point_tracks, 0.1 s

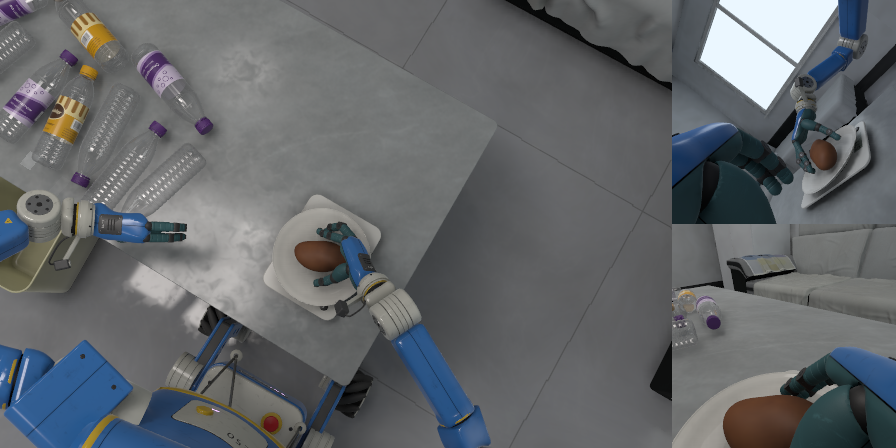R -28 65 1309, -68 5 73, 10 -98 17, 89, tips 15 -6 124, 21 97 127, 4 99 125. L -318 16 1232, 53 4 85, -85 -5 53, 50, tips 15 -15 125, 21 -80 126, 4 -79 125. Camera 1356, 0 -16 -99
0: (363.7, 254.5, 1.222)
1: (317.9, 282.7, 1.300)
2: (323.6, 228.8, 1.318)
3: (0.015, -0.006, 0.124)
4: (0.021, 0.097, 0.127)
5: (0.004, 0.099, 0.125)
10: (114.3, 229.0, 1.130)
11: (153.1, 230.3, 1.250)
12: (179.5, 232.3, 1.213)
13: (0.015, -0.015, 0.125)
14: (0.021, -0.080, 0.126)
15: (0.004, -0.079, 0.125)

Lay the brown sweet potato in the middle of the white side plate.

0: (364.5, 254.5, 1.219)
1: (318.6, 282.8, 1.297)
2: (324.3, 228.6, 1.315)
4: (0.021, 0.102, 0.125)
5: (0.004, 0.100, 0.125)
10: (114.2, 229.0, 1.130)
11: (152.9, 230.2, 1.250)
12: (179.5, 232.2, 1.213)
